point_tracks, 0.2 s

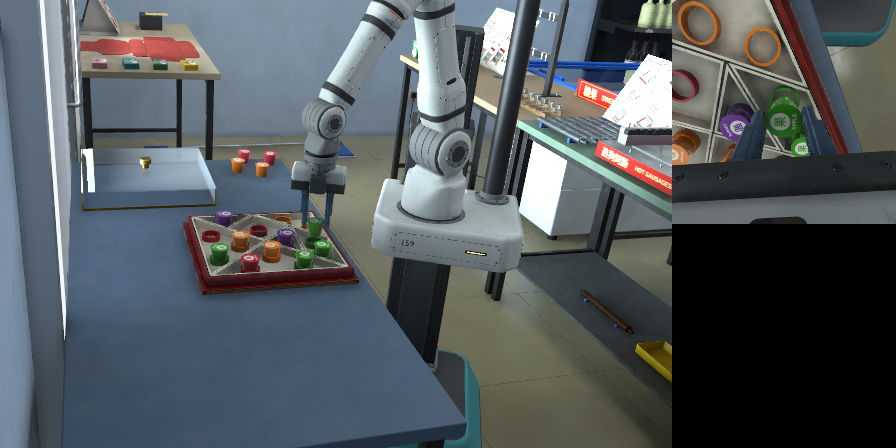R -43 -9 1548, -9 91 41, 99 10 -2, 37. Base. Camera 1478, 9 -91 -40
0: (319.1, 166.1, 1.499)
1: (301.6, 217.6, 1.549)
2: (328.0, 220.3, 1.548)
base: (0.000, 0.000, 0.000)

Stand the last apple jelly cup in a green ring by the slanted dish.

0: (318.2, 172.8, 1.506)
1: (302.2, 224.0, 1.556)
2: (325.8, 226.5, 1.555)
base: (0.000, 0.000, 0.001)
